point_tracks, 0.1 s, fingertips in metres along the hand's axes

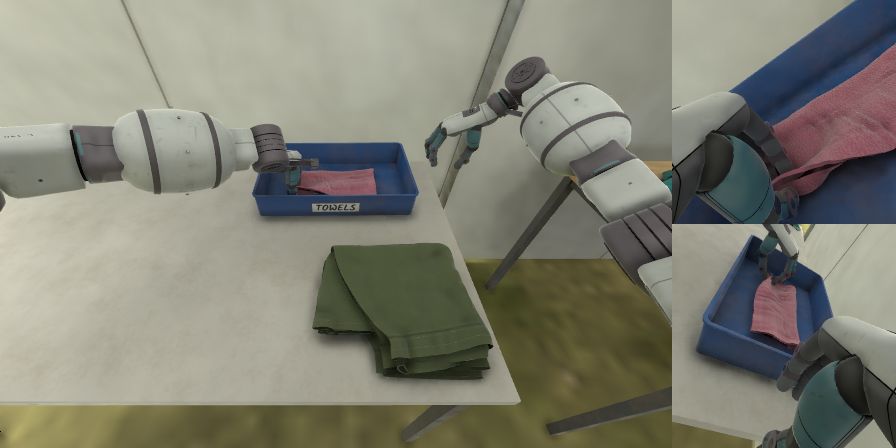R 322 -183 790, -5 69 72, -97 -20 12, 46, tips 21 24 153, 30 91 155, 6 91 155. L -127 -107 825, -1 64 77, 0 77 -64, 16, tips 22 -43 150, 29 -78 152, 6 -82 153. Base. Head 0 46. Camera 544, 0 -70 -72
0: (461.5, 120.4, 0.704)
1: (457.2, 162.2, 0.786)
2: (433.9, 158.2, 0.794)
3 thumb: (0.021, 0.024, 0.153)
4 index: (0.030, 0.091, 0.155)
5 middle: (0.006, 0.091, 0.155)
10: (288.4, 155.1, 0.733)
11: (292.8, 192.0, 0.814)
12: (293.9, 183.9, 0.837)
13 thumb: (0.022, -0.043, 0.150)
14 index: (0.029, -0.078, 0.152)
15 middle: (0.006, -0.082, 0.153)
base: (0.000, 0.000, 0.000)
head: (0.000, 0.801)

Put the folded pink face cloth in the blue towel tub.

0: (461.4, 120.5, 0.704)
1: (457.2, 162.2, 0.787)
2: (433.9, 158.3, 0.795)
5 middle: (0.006, 0.092, 0.155)
10: (288.0, 156.1, 0.733)
11: (292.7, 191.3, 0.819)
12: (293.3, 186.7, 0.831)
13 thumb: (0.023, -0.052, 0.148)
14 index: (0.029, -0.071, 0.151)
15 middle: (0.006, -0.077, 0.152)
head: (0.002, 0.801)
